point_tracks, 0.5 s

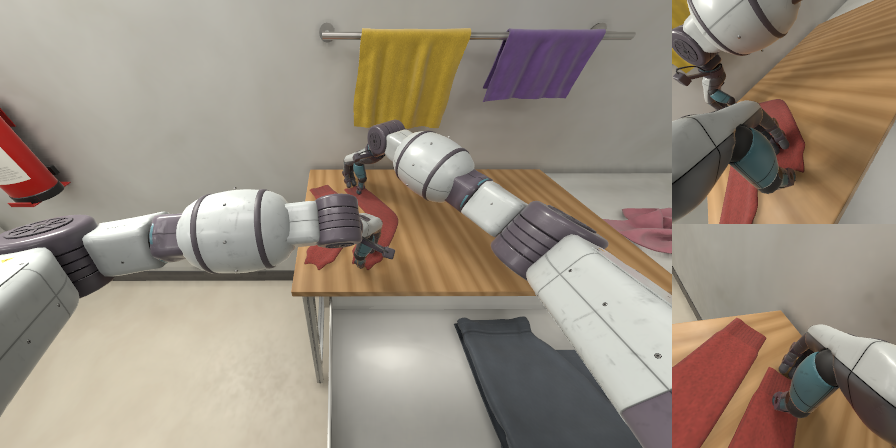R 70 -141 898, 1 74 67, -49 -58 65, 36, tips 21 30 153, 30 86 155, 6 86 155. L 78 82 648, 3 70 71, -44 65 -62, 36, tips 21 -30 153, 30 -86 155, 6 -86 155. Base. Head 0 42. Camera 673, 0 -74 -67
0: (355.2, 155.3, 0.818)
1: (357.9, 188.9, 0.880)
2: (349.8, 181.8, 0.916)
3: (0.021, 0.030, 0.153)
4: (0.030, 0.086, 0.155)
5: (0.006, 0.086, 0.155)
10: (367.0, 222.2, 0.562)
11: (360.2, 261.3, 0.630)
12: (367.7, 246.2, 0.665)
13: (0.021, -0.030, 0.153)
14: (0.030, -0.086, 0.155)
15: (0.006, -0.086, 0.155)
base: (0.000, 0.000, 0.000)
head: (0.000, 0.734)

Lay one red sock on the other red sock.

0: (355.6, 156.8, 0.820)
1: (358.0, 190.0, 0.883)
2: (350.5, 183.3, 0.917)
3: (0.022, 0.034, 0.152)
4: (0.030, 0.082, 0.154)
5: (0.006, 0.084, 0.154)
10: (367.1, 223.3, 0.566)
11: (360.5, 261.5, 0.635)
12: (367.5, 247.3, 0.668)
13: (0.022, -0.034, 0.153)
14: (0.030, -0.084, 0.154)
15: (0.006, -0.085, 0.154)
